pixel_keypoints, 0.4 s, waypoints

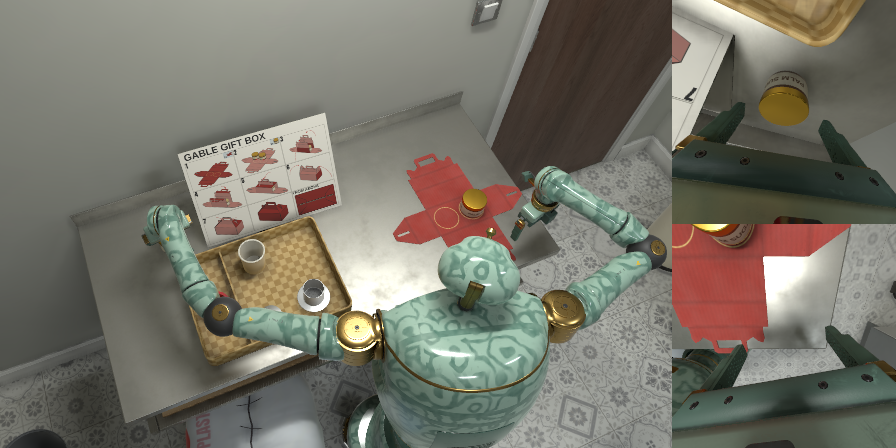R 551 4 1716, -1 51 86, 81 -50 31, 110. L -472 25 1698, -23 16 96, -86 44 -28, 104. Base. Camera 1561, 2 -51 -86

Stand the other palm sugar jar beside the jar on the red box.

R704467500 L333509532314532530354503530 B500500500
